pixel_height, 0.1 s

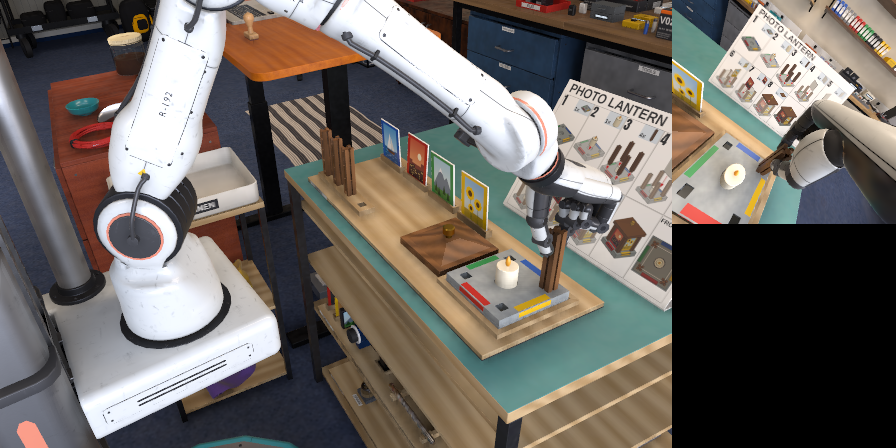R 324 552 772, 5 100 5, 86 -7 50, 5, tips 23 47 176, 25 83 179, 10 64 89, -14 61 80, -31 59 72. Base. Camera 688, -4 54 84, 100 7 0

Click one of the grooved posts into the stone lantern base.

R555240137500499501495t501531488i504466485m500500500r500500500l501500500 B500500500
